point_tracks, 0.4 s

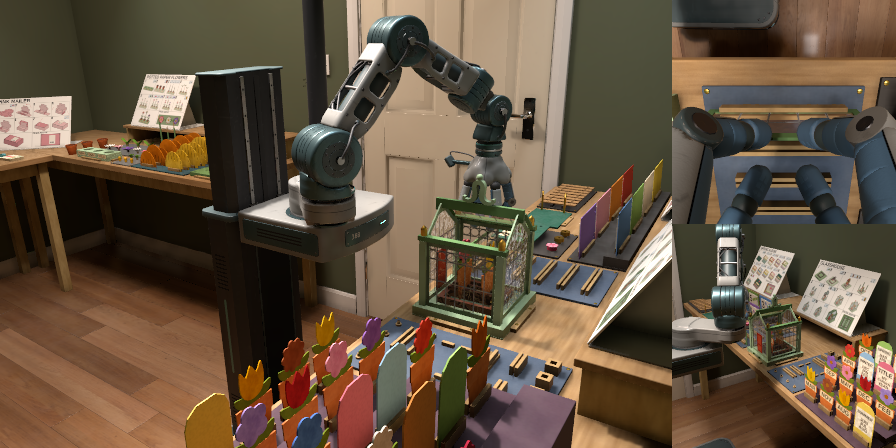R 357 -9 1354, 4 94 33, 99 -9 13, 34, tips 0 -26 158, 27 0 158, 0 27 158, -27 0 157. Base. Camera 552, -4 -95 -32
0: (486.8, 170.1, 1.315)
1: (473.7, 220.0, 1.350)
2: (495.2, 218.1, 1.357)
3: (0.000, -0.026, 0.158)
4: (0.027, 0.000, 0.158)
5: (0.000, 0.027, 0.158)
6: (-0.027, 0.000, 0.157)
base: (0.000, 0.000, 0.000)

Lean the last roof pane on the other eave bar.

0: (486.0, 183.3, 1.325)
1: (473.0, 232.5, 1.361)
2: (494.2, 230.6, 1.367)
5: (0.000, 0.026, 0.158)
